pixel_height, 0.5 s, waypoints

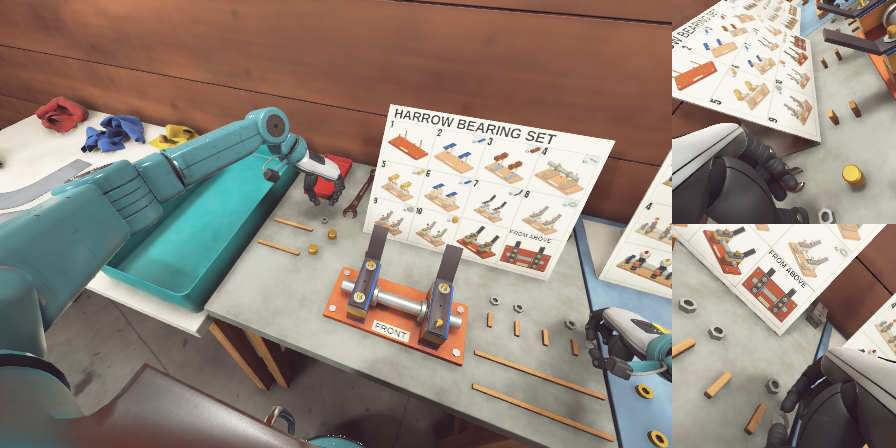R 464 544 179, 0 100 0, 35 0 94, 7, tips 18 31 107, 18 61 108, 7 45 65. L -28 488 504, -1 100 0, -98 -1 -18, 18, tips 15 -30 124, 21 -63 126, 4 -63 126. Base. Camera 564, 0 75 66, 100 0 0

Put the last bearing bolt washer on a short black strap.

R570334069500461500496t500502499i501497499m500500501 L323199077t500500500i500500499m500500499
